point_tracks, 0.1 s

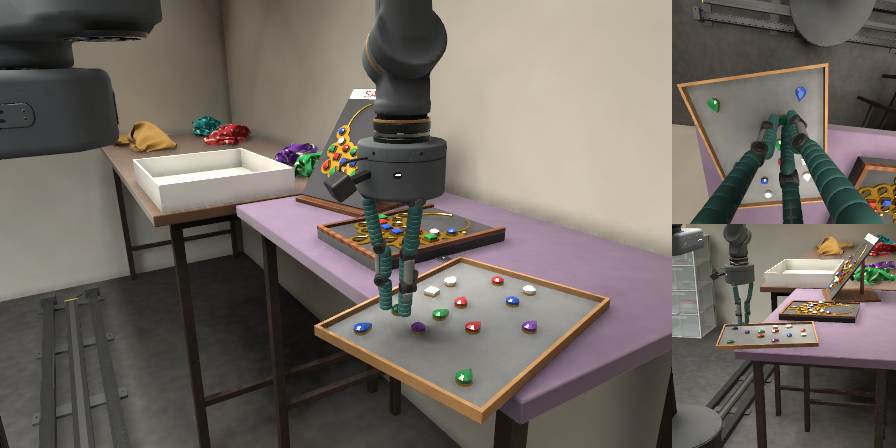R 78 95 617, 2 95 30, -98 -4 20, 16. Camera 325, -3 -95 -30
0: (399.5, 205.9, 0.581)
1: (412.6, 300.0, 0.613)
2: (383.4, 298.0, 0.620)

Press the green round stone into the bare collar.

0: (400.1, 185.2, 0.605)
1: (410.1, 276.7, 0.637)
2: (387.0, 275.2, 0.644)
